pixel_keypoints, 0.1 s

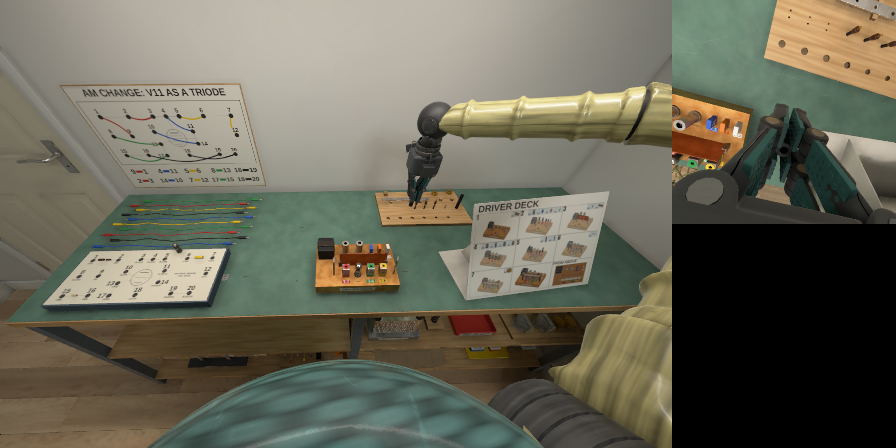R 250 -96 751, 1 70 71, 100 -2 1, 4. Base. Camera 681, 0 -71 -71

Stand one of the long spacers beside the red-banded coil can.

R574408456564460461568460461 B500500500
